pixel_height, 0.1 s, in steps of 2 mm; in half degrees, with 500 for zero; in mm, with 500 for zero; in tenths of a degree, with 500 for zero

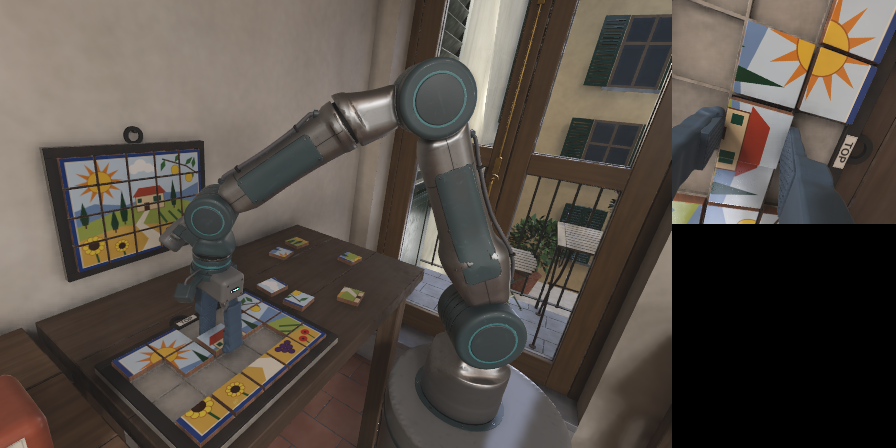R -201 439 543, -8 99 7, -84 -11 54, 55. Base. Camera 1332, 4 35 94, 99 -10 0

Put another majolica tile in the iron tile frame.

R209330444500500500494 B500500500
